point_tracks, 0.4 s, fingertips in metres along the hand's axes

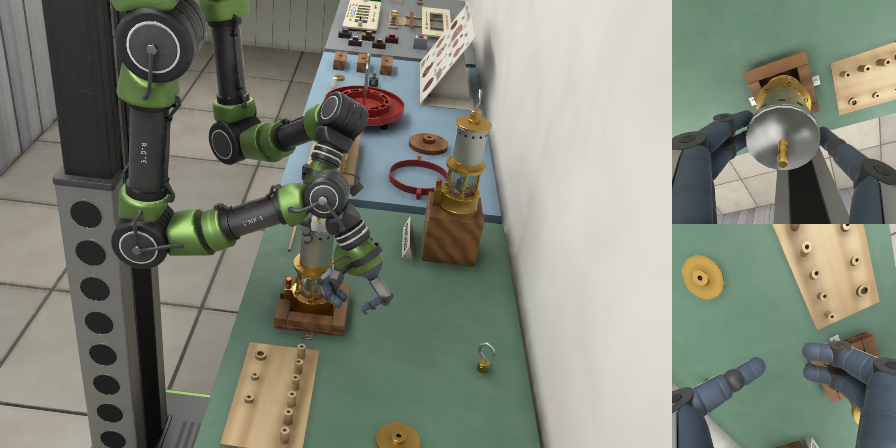R 31 156 1397, -7 84 54, -89 -30 35, 34, tips 0 -26 130, 12 25 130, -12 25 131. L -36 7 1532, -7 84 54, -48 44 -76, 63, tips 0 41 145, 12 -39 147, -12 -39 147. Base. Camera 1901, 8 -84 -54
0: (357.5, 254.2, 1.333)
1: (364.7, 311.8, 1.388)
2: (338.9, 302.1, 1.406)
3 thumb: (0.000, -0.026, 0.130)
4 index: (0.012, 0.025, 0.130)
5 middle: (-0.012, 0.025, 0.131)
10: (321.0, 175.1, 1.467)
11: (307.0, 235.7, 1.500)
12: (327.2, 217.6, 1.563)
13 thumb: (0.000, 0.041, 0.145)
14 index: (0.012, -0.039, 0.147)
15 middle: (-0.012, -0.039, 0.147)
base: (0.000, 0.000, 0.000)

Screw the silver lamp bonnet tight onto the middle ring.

0: (357.6, 254.2, 1.332)
1: (364.6, 311.8, 1.388)
2: (339.1, 302.2, 1.406)
4 index: (0.012, 0.024, 0.130)
10: (321.1, 174.3, 1.466)
11: (305.2, 236.4, 1.494)
12: (328.9, 215.4, 1.567)
13 thumb: (0.000, 0.047, 0.145)
14 index: (0.012, -0.046, 0.147)
15 middle: (-0.012, -0.046, 0.147)
